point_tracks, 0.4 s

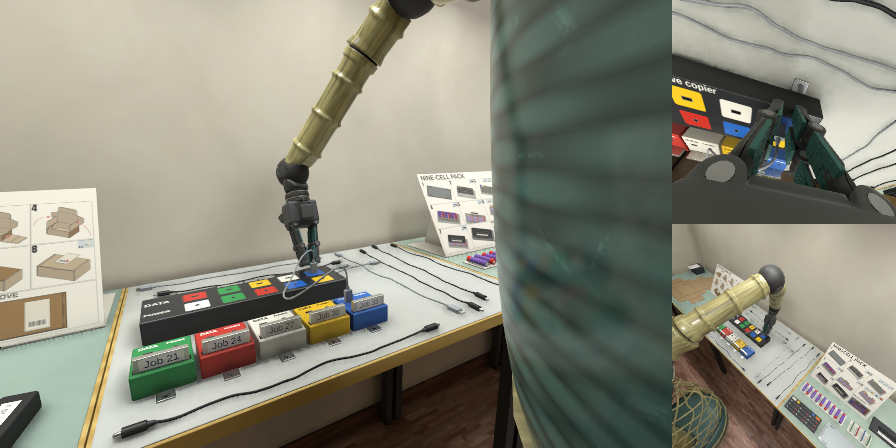R -69 87 804, 20 97 -15, 87 -10 47, 15. Base. Camera 1096, -2 -98 -20
0: (299.2, 211.8, 0.822)
1: (301.3, 258.4, 0.796)
2: (313.9, 256.3, 0.812)
base: (0.000, 0.000, 0.000)

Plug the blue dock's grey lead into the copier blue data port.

0: (299.2, 211.5, 0.823)
1: (298.3, 258.5, 0.793)
2: (316.4, 255.5, 0.817)
